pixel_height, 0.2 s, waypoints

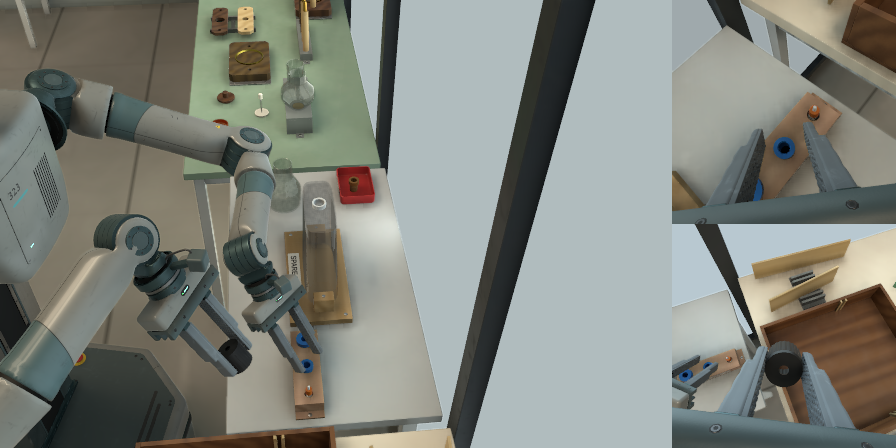R -150 908 650, 51 85 -14, -38 8 -92, 40. L -48 1196 853, 46 82 -34, -60 0 -80, 47. Camera 1272, 1 69 72, 100 -1 0

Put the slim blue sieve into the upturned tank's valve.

R233355364500500500488 L306357070
